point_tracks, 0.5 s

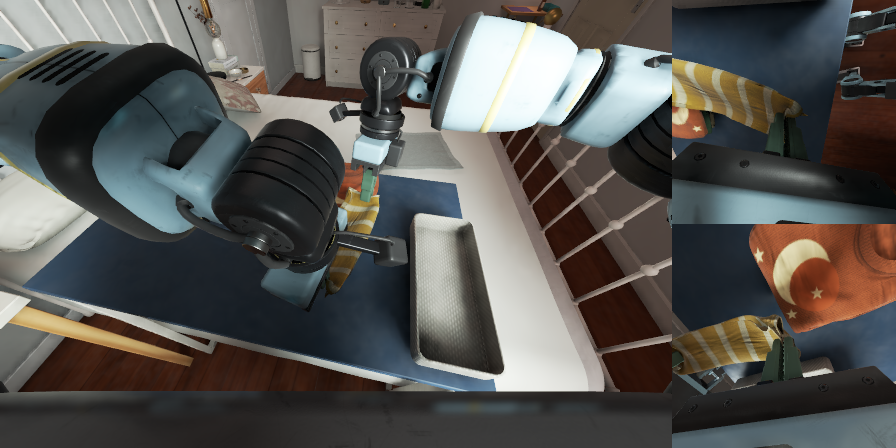R 62 -61 449, -7 74 67, 41 -59 69, 3. L -24 80 336, 5 49 87, -40 81 -43, 4. Base. Head 0 52. Camera 1232, 0 -62 -78
0: (377.7, 132.4, 0.369)
1: (363.9, 195.7, 0.441)
2: (367.6, 189.9, 0.457)
10: (305.7, 243.3, 0.231)
11: (315.6, 283.8, 0.330)
12: (322.5, 269.4, 0.341)
base: (0.000, 0.000, 0.000)
head: (0.001, 0.899)

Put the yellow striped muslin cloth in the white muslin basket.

0: (378.1, 132.4, 0.369)
1: (364.1, 195.9, 0.441)
2: (368.0, 189.7, 0.458)
10: (306.0, 243.3, 0.231)
11: (315.5, 284.5, 0.330)
12: (322.9, 268.9, 0.341)
base: (-0.019, -0.051, -0.131)
